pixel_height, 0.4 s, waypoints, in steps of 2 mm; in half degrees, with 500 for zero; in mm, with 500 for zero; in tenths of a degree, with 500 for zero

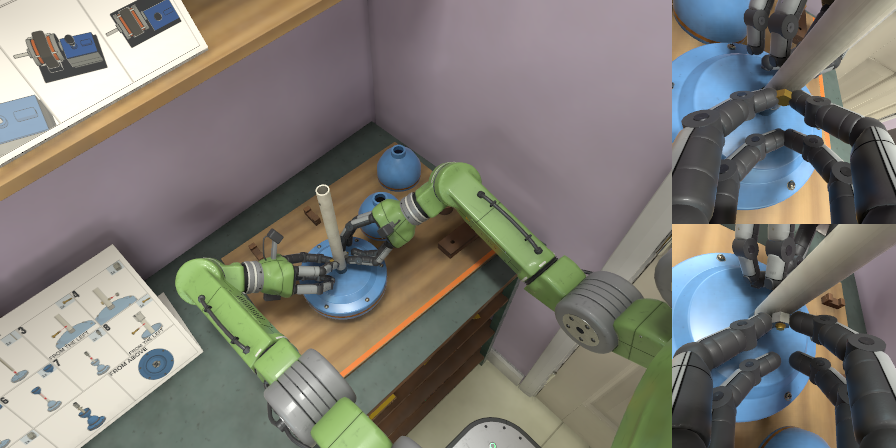R -72 819 502, -81 57 -13, -50 -55 67, 12, tips 18 -16 147, 18 12 147, -18 11 146, -18 -11 147. L -117 823 455, 82 49 29, 53 -49 -69, 6, tips 18 10 146, 18 -12 146, -18 -4 145, -18 5 144. Base. Camera 1786, -10 82 57, 99 12 0

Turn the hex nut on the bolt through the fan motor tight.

R350248483498500499488t500517493i500478489m500480490r500520489 L328271481502501501494t501471483i502542470m500536473r500464474 B500500500
